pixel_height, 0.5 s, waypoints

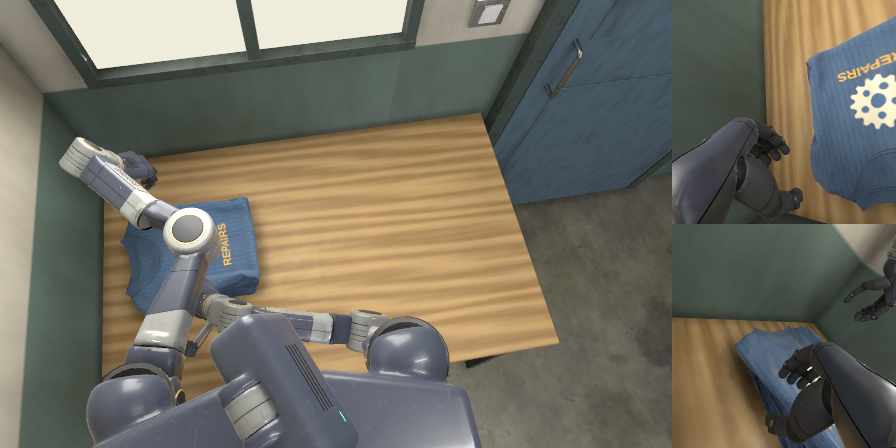R -330 1193 280, -21 98 3, -75 -18 63, 46, tips 15 17 124, 21 77 125, 4 77 125, -13 77 122, -27 79 109. L -482 1096 553, -36 93 -6, -70 -31 -64, 45, tips 15 -17 124, 21 -77 125, 4 -76 125, -12 -78 122, -27 -79 109. Base. Camera 1314, 1 92 39, 100 -2 0

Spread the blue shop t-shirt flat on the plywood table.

R178313112500510502501t500500500i500501500m500500499r500500500l499499500 L123191202503493494499t500500500i500500500m500500500l500500500 B500500500
